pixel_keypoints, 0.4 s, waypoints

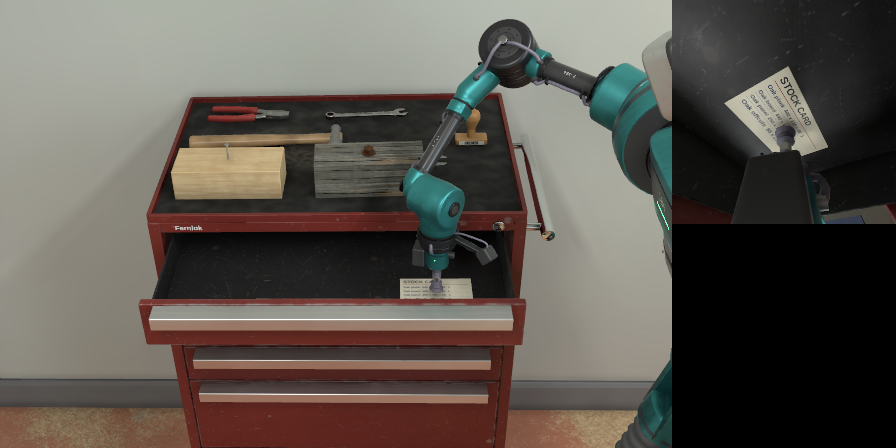R 177 113 1606, 4 82 58, 30 -56 77, 40. Camera 1887, -4 -82 -58

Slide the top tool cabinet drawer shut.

R607451452601556454608525455
